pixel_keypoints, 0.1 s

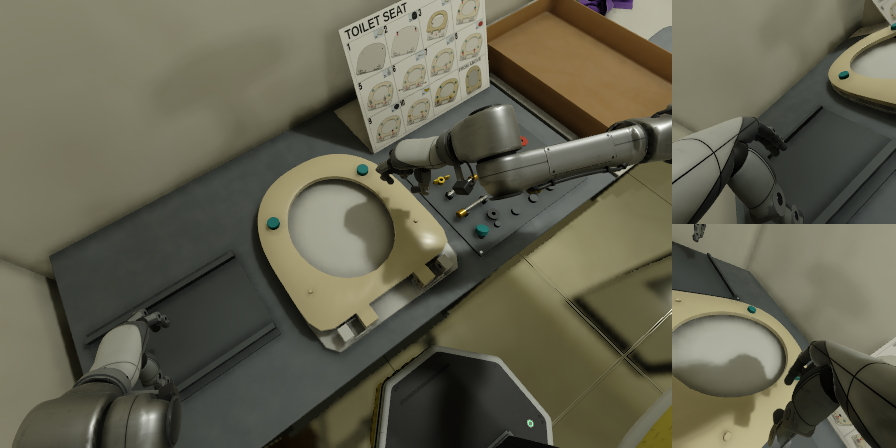R 143 -81 732, 2 45 89, -90 -38 21, 22, tips 15 24 122, 17 78 123, 7 47 80, -11 44 71. L -298 222 585, 5 45 89, 40 81 -43, 83, tips 10 -1 134, 25 -101 135, 7 -101 136, -11 -43 71. Base. Camera 711, -4 -46 -89

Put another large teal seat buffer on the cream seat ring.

R608385513601443512585433511t501500501i500500500m500500499r500500499 L286675500334736498323646502t500500500i500500500m500500500r500500500
